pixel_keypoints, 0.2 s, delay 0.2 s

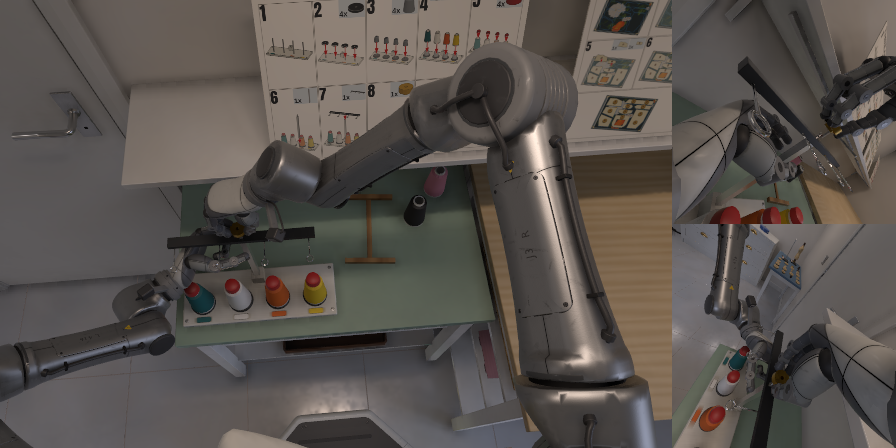R -182 8 936, 0 41 91, -99 -12 6, 20, tips 15 31 135, 26 67 135, 6 69 135, -11 47 60. L -188 44 1021, 100 -7 3, 8 91 -41, 29, tips 15 -28 134, 26 -73 135, 7 -73 135, -10 -43 71. Base. Camera 1884, 0 -41 -91

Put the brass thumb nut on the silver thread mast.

R390466510409510510396508509t498513497i499495498m500493497r500499500 L346538500406546501406516499t500500500i500500500m500500500r500500500 B500500500
